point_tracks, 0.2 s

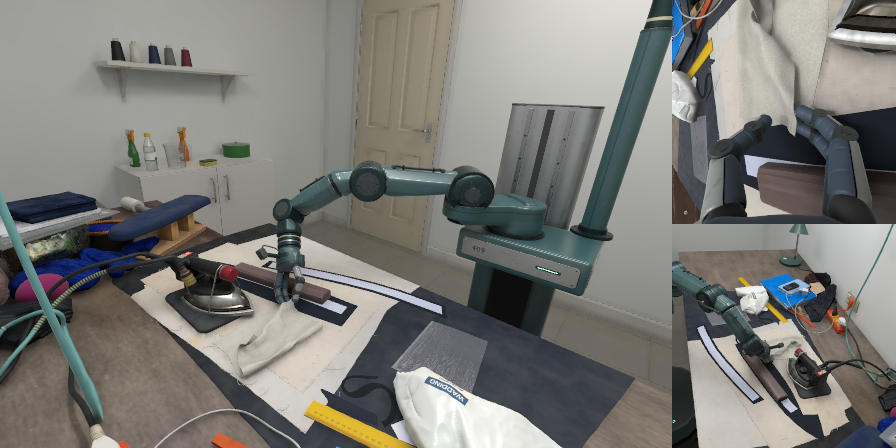R -110 179 807, 7 91 -40, -67 34 66, 23, tips 0 -20 122, 10 18 123, -10 18 123. Camera 485, 3 -93 -36
0: (288.3, 250.4, 0.856)
1: (294.2, 296.1, 0.793)
2: (283.7, 299.6, 0.822)
3: (0.000, -0.020, 0.122)
4: (0.010, 0.018, 0.123)
5: (-0.010, 0.018, 0.123)

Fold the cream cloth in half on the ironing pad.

0: (288.3, 250.5, 0.856)
1: (294.4, 296.0, 0.793)
2: (283.6, 299.6, 0.822)
4: (0.010, 0.019, 0.123)
5: (-0.010, 0.020, 0.123)
